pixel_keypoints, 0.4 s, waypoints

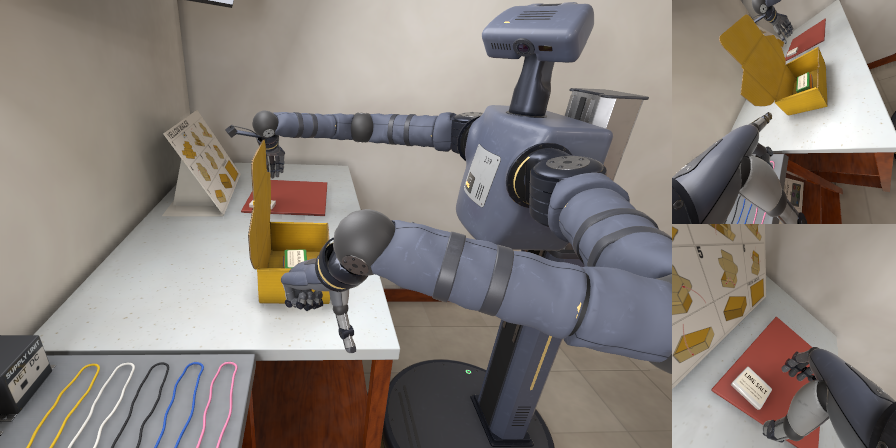R -223 -148 1244, -4 90 43, -4 -43 90, 74, tips 15 2 124, 21 91 126, 4 91 125, -13 92 122, -27 93 108. L -26 147 598, -6 89 46, 57 41 -71, 96, tips 17 31 114, 27 -146 94, 5 -40 64, -9 -38 59, -21 -38 54. Base. Camera 1326, 4 -90 -43

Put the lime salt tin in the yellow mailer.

R424394532419454529429438533t500500500i500501500m500500500r500500500l500500500 L486541500503671503465610497t500500500i500499498m500500500r500500500l501501500 B500500500
